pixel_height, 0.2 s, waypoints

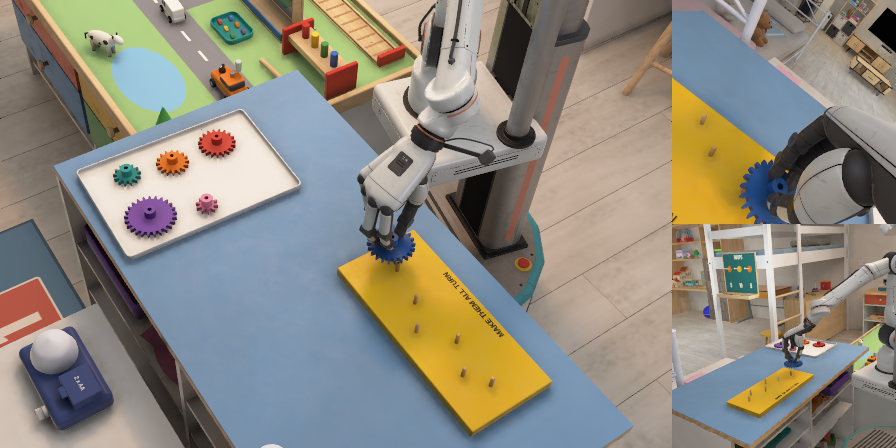R 185 1351 1115, 2 100 -3, -77 -1 -63, 12, tips 21 51 177, 34 85 179, 8 84 178, -14 61 80, -31 59 72. Camera 1455, 4 77 64, 100 -5 0

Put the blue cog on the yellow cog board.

R399243097499499501488t502513496i498492497m500494498r500500500l501499501
